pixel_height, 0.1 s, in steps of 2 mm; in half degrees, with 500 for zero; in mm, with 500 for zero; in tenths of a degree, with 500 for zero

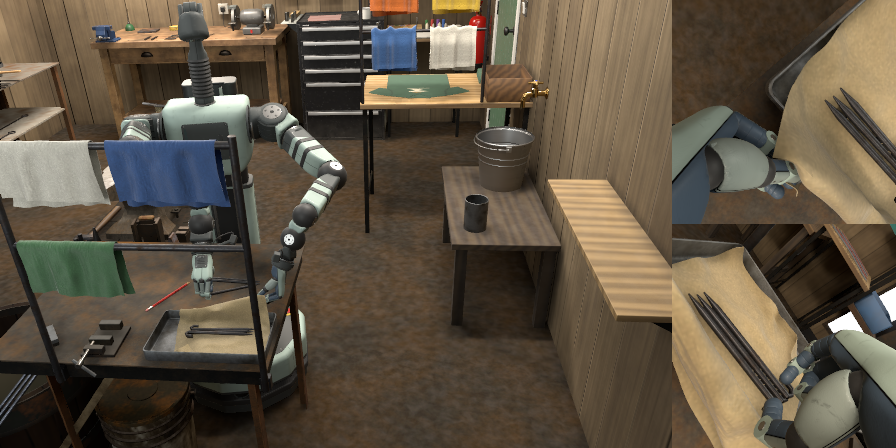R -390 923 1321, 0 100 -8, 7 -8 -99, 8, tips 14 25 91, 15 54 92, 6 36 62, -8 33 55. L -266 947 1330, -89 41 -21, -44 -88 19, 0, tips 12 -39 105, 19 -44 106, 3 -38 104, -11 -38 102. Base. Camera 1724, -2 47 88, 100 4 0

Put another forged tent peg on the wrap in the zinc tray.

R212289398504492500499t500500500i500499500m500501499r500500500 L255299388t505467483i496523489m501508495r500500500 B500500500
